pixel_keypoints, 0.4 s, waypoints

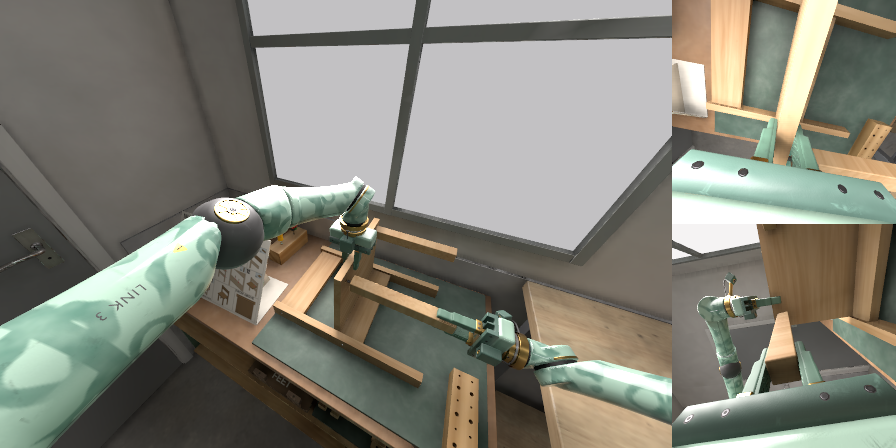R 236 215 506, -89 -28 36, 3 76 65, 32. L 42 109 626, -1 81 59, 89 28 -37, 20. Base. Head 3 36. Camera 734, 0 -80 -59

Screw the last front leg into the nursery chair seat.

R663679499603638519601644479 L516506499518558505512555494 B500500500
